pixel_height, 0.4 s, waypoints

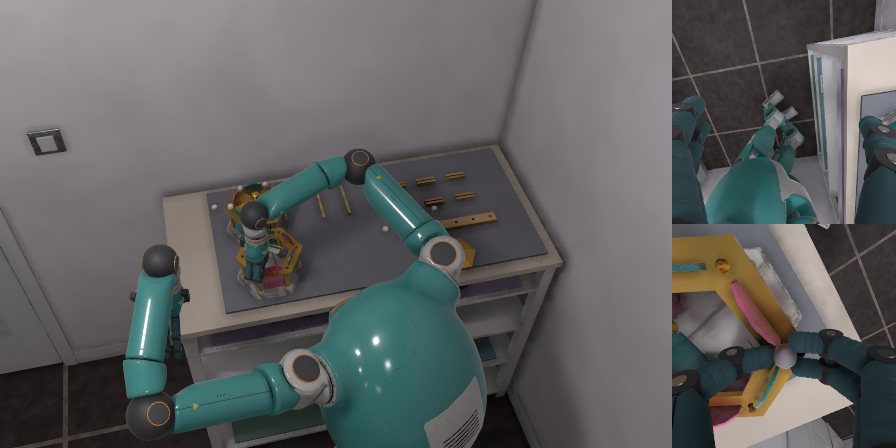R -184 1573 1172, 0 100 0, -29 0 -96, 11, tips 0 -16 130, 12 11 130, -12 12 131. L -339 1395 888, 0 100 -1, -1 1 100, 126, tips 0 75 145, 12 -74 147, -12 -74 147. Base. Camera 1682, 1 76 65, 100 -1 0

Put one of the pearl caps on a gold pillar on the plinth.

R259268123499501500510t500496500i500507500m500506500 B500500500
